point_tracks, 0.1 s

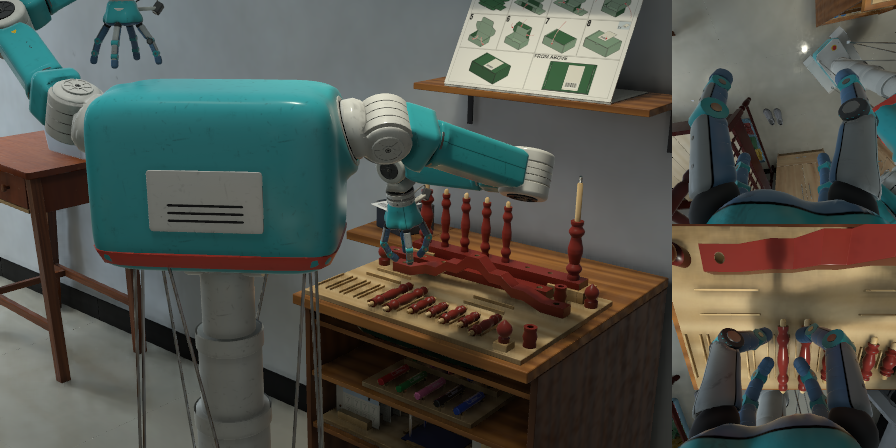R 155 65 1955, 14 89 43, 8 43 -90, 38, tips 0 -26 123, 26 0 123, 0 25 123, -26 0 123. L -462 -362 1986, 1 96 30, 99 2 -11, 126, tips 0 73 123, 73 0 123, 0 -73 123, -73 0 123. Base. Camera 746, -1 -95 -30
0: (400.6, 203.2, 1.904)
1: (404.7, 247.1, 1.981)
2: (408.7, 259.3, 1.929)
3: (0.000, -0.026, 0.123)
4: (0.026, 0.000, 0.123)
5: (0.000, 0.025, 0.123)
6: (-0.026, 0.000, 0.123)
10: (120.8, 2.3, 1.950)
11: (157.4, 58.5, 1.978)
12: (93.0, 58.2, 1.993)
13: (0.000, 0.073, 0.123)
14: (0.073, 0.000, 0.123)
15: (0.000, -0.073, 0.123)
16: (-0.073, 0.000, 0.123)
base: (0.000, 0.000, 0.000)

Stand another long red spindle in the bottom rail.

0: (404.2, 210.4, 1.920)
1: (403.4, 257.7, 1.988)
2: (407.2, 267.7, 1.933)
4: (0.026, 0.000, 0.124)
6: (-0.026, 0.000, 0.124)
base: (0.000, 0.000, -0.001)
